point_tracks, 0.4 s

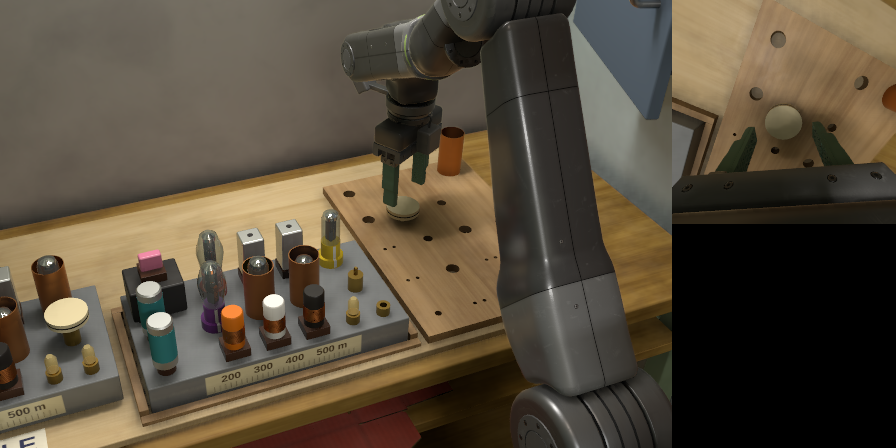R 104 -57 1255, -1 81 59, 61 -46 64, 66. Base. Camera 1575, 1 -81 -59
0: (408.6, 115.1, 1.185)
1: (387.6, 197.9, 1.228)
2: (419.3, 173.4, 1.283)
base: (0.000, 0.000, 0.000)

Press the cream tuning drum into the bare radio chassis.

0: (407.6, 131.7, 1.201)
1: (387.0, 212.9, 1.244)
2: (418.3, 188.0, 1.299)
